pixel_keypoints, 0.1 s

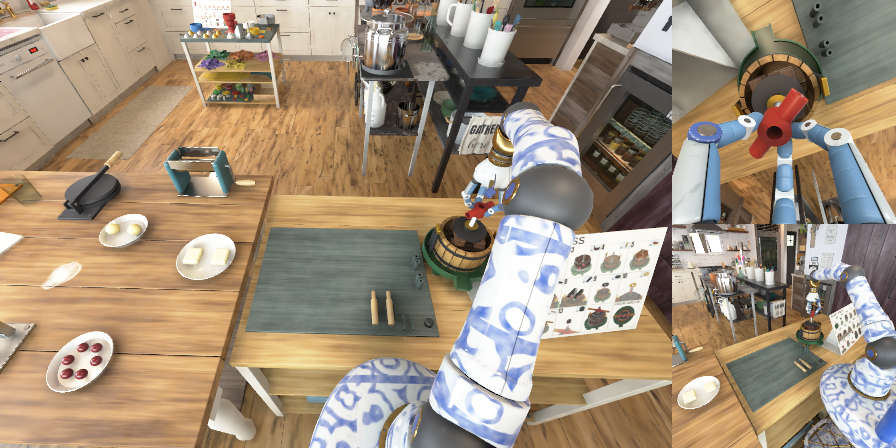R 396 -53 798, 0 68 74, -55 -62 57, 22, tips 0 -34 146, 10 8 144, -8 6 144. Base. Camera 795, 0 -68 -74

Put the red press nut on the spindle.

R657418500644474505635466495t500534483i486474483m511479487 B500500500
